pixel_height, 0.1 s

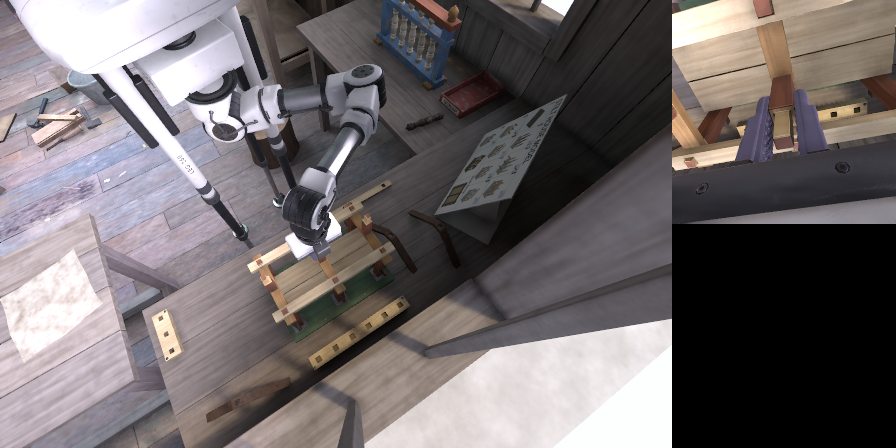R -83 697 260, 1 100 0, 85 0 53, 20. Base. Camera 956, -6 90 43, 100 6 0

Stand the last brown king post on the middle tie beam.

R318251258500500500516 B500500500
